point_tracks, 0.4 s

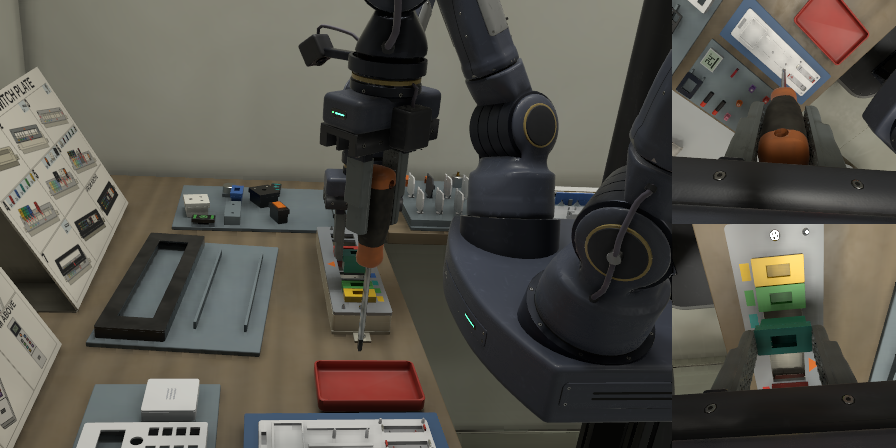R 32 39 1049, -7 92 39, -99 -3 -12, 45. L 36 -9 674, -7 92 39, 73 -22 65, 33. Base. Camera 529, 7 -92 -38
0: (363.7, 173.5, 1.002)
1: (378.1, 249.8, 1.053)
2: (335.0, 248.7, 1.045)
10: (384.0, 90.5, 0.628)
11: (390.6, 208.2, 0.692)
12: (352.7, 220.0, 0.657)
base: (0.000, 0.000, 0.000)

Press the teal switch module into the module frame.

0: (364.1, 178.5, 1.004)
1: (375.0, 254.4, 1.054)
2: (338.5, 253.5, 1.047)
10: (383.9, 89.9, 0.628)
11: (379.0, 211.2, 0.681)
12: (364.7, 215.6, 0.668)
